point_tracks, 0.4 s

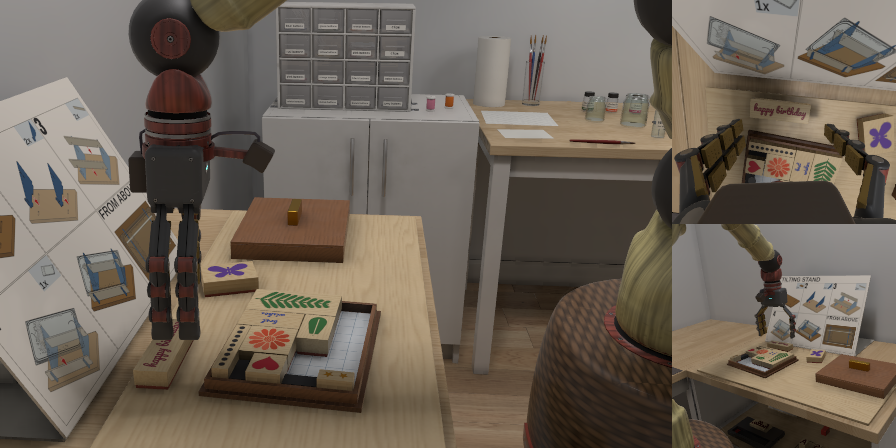R -162 85 729, -4 94 33, -8 -34 94, 119. Camera 1216, 1 -93 -36
0: (179.9, 195.2, 0.689)
1: (174.5, 334.3, 0.664)
2: (191.7, 275.8, 0.795)

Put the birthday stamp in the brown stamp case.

0: (163.0, 218.9, 0.684)
1: (150.6, 359.8, 0.662)
2: (189.8, 294.0, 0.792)
